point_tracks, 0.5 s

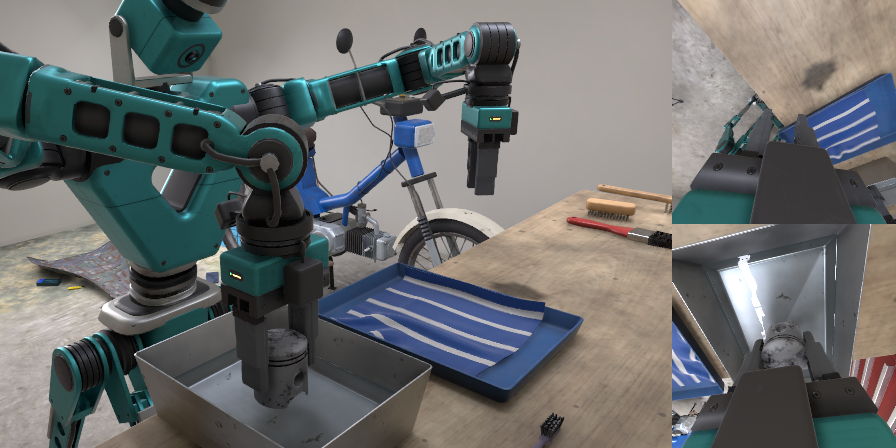R -55 136 595, 0 95 31, -66 24 -71, 54. L 225 -63 943, 0 95 31, 6 31 -95, 34. Camera 386, 0 -95 -31
0: (274.9, 246.5, 0.557)
1: (304.9, 346.8, 0.621)
2: (250.4, 376.7, 0.568)
10: (485.1, 104.9, 0.906)
11: (484.5, 187.1, 0.918)
12: (474.6, 178.5, 0.969)

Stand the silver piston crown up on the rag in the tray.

0: (272.7, 179.8, 0.538)
1: (300.2, 292.0, 0.598)
2: (251.3, 314.0, 0.552)
10: (485.0, 104.8, 0.906)
11: (484.4, 187.1, 0.917)
12: (474.6, 178.5, 0.969)
